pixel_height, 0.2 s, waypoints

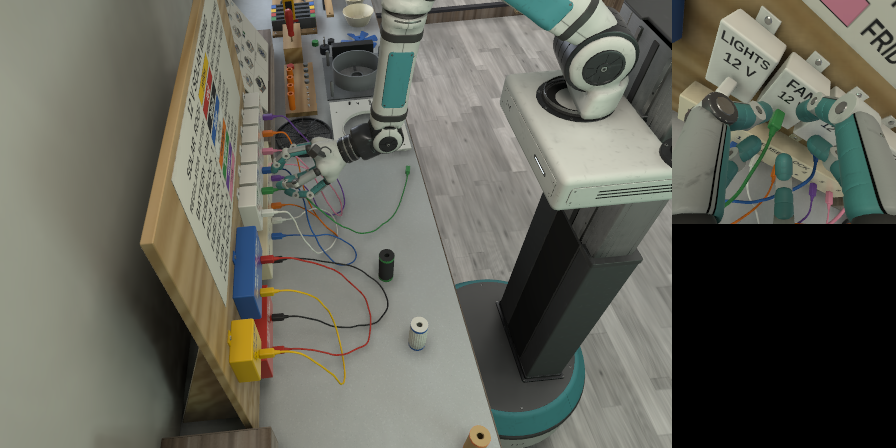R -159 781 808, -91 40 -8, 4 28 96, 46, tips 0 -31 147, 30 -10 147, 19 25 147, -18 25 146, -29 -10 147. Base. Camera 1059, -4 76 65, 100 5 0

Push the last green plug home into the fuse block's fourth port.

R287175281500504499501t500501499i501500500m500500500r501499500l500500500 B500500500
